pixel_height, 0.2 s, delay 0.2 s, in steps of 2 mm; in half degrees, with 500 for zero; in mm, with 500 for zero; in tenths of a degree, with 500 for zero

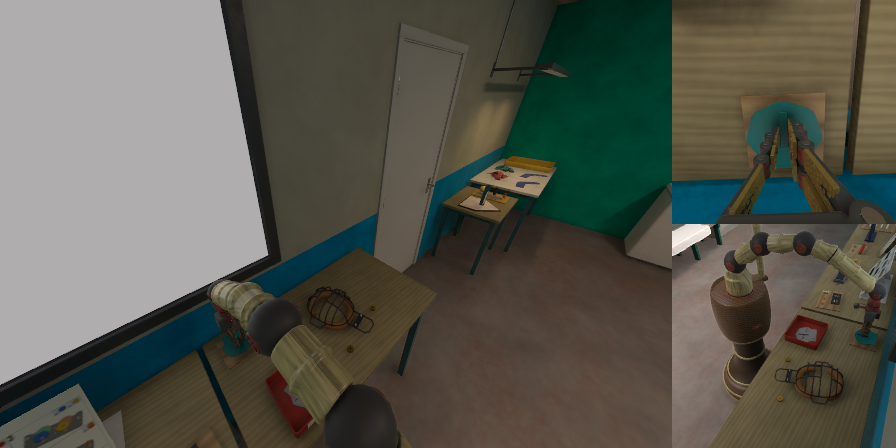R -393 879 544, 1 100 -1, -72 0 -69, 13. Base. Camera 1770, 0 51 86, 100 -1 0

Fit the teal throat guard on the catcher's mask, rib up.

R238334459500498500493 B500500500
